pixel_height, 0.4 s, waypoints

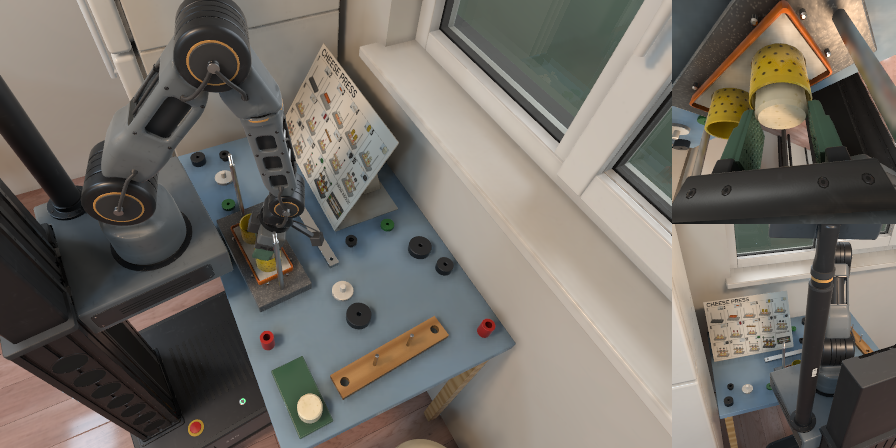R -139 850 555, -34 94 0, -1 0 -100, 47. Base. Camera 965, 2 81 59, 100 -3 0

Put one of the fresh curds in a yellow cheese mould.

R263245109500500499499 B500500500
